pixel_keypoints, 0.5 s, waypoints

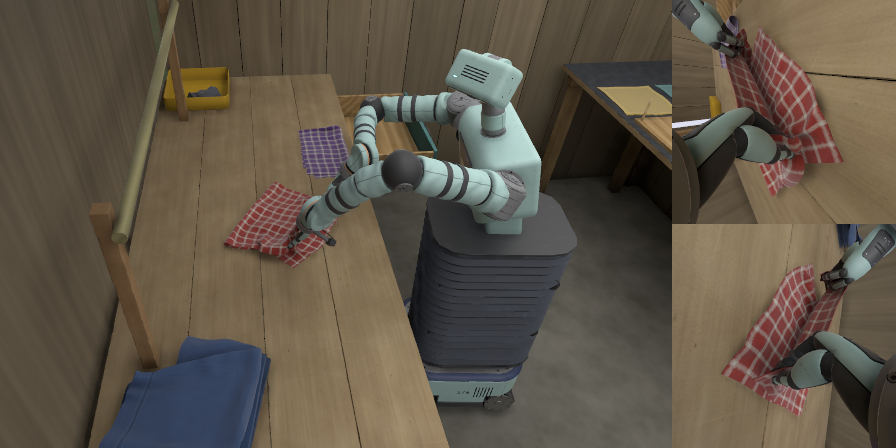R -18 -83 1687, -26 30 92, -69 61 -39, 0, tips 10 35 105, 18 38 104, 3 42 107. L -129 61 1518, -56 72 41, -5 46 -89, 0, tips 10 -38 104, 18 -40 105, 3 -41 107. Base. Camera 1893, 4 -75 -66

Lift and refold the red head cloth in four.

R509454503498462503494468503t509538476i497478486m502482490 L490496508463542497463538497t509465476i496524485m502516490 B500500500
